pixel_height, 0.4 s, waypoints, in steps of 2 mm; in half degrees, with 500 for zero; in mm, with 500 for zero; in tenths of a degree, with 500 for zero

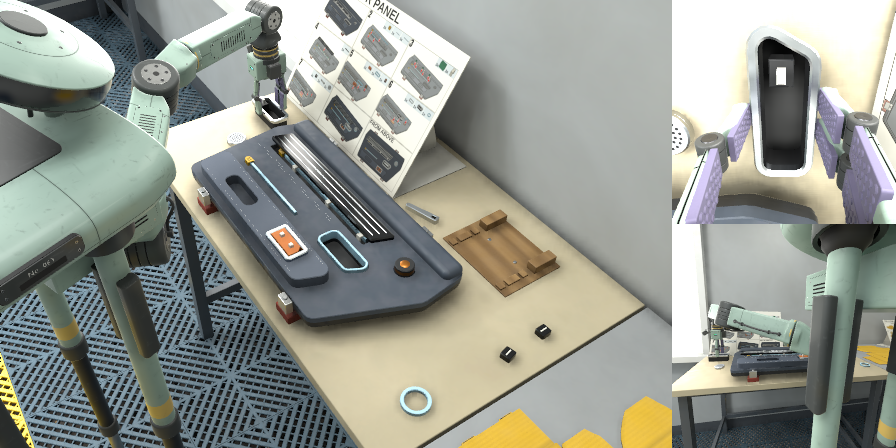R -170 1031 1531, 0 100 0, 84 0 54, 51. Base. Camera 1903, 0 69 72, 100 0 0

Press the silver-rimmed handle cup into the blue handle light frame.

R269087463500508500490 B500500500
